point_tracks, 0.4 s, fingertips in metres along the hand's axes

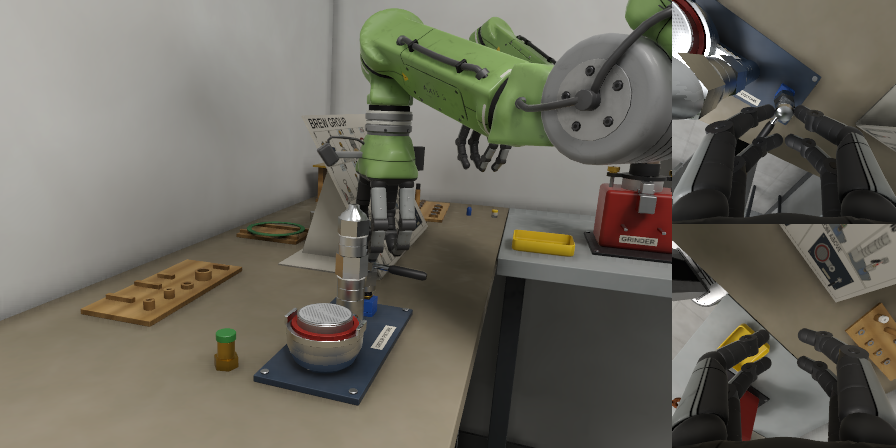R 314 -131 1137, -3 97 22, -47 -21 85, 31, tips 18 -23 146, 18 24 147, -18 24 147, -18 -24 147. L 62 30 702, -3 97 22, -19 -22 96, 21, tips 19 18 147, 18 -18 147, -18 -8 144, -18 9 144. Base. Camera 287, 3 -97 -22
0: (485.3, 105.8, 1.110)
1: (488.3, 163.9, 1.115)
2: (471.6, 161.2, 1.159)
3 thumb: (0.018, -0.023, 0.146)
4 index: (0.018, 0.024, 0.147)
5 middle: (-0.018, 0.024, 0.147)
6 ring: (-0.018, -0.024, 0.147)
10: (385.8, 155.8, 0.676)
11: (377.0, 241.8, 0.722)
12: (385.3, 249.8, 0.683)
13 thumb: (0.019, 0.018, 0.147)
14 index: (0.018, -0.018, 0.147)
15 middle: (-0.018, -0.008, 0.144)
16 ring: (-0.018, 0.009, 0.144)
base: (0.000, 0.000, 0.000)

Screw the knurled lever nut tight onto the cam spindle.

0: (485.3, 105.8, 1.110)
1: (488.4, 163.9, 1.115)
2: (471.6, 161.2, 1.159)
3 thumb: (0.018, -0.024, 0.146)
5 middle: (-0.018, 0.023, 0.147)
10: (379.8, 154.6, 0.686)
11: (361.9, 240.1, 0.727)
12: (389.8, 246.6, 0.698)
13 thumb: (0.019, 0.021, 0.147)
14 index: (0.018, -0.021, 0.147)
15 middle: (-0.018, -0.020, 0.146)
16 ring: (-0.018, 0.019, 0.146)
